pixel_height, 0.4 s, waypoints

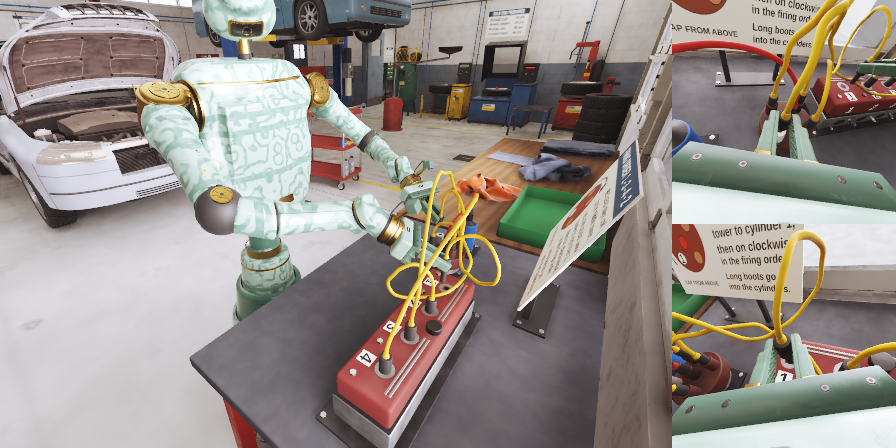R 227 402 578, 85 48 -21, -23 -2 -97, 20. L 287 414 822, 44 45 -78, -87 0 -49, 15. Base. Camera 588, -1 46 89, 100 2 0

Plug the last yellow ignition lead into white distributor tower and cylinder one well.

R446268169500500500480 L439223157500500500485 B500499500
